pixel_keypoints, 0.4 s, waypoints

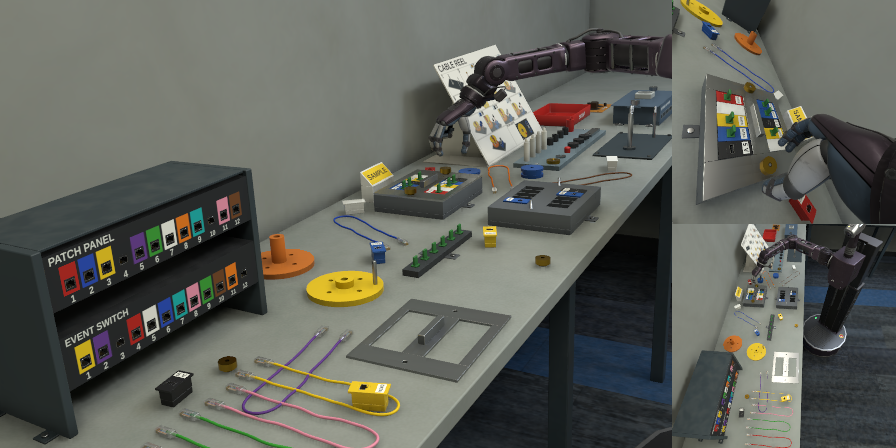R 270 -173 1801, 3 96 30, -98 8 -18, 46, tips 12 10 105, 20 68 105, 5 69 105, -8 34 55, -18 33 50. Base. Camera 529, -8 -95 -32

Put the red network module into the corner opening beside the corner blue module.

R593320556608390551579392562t500499500i500500500m500500500r500500499l500500500 B500500500
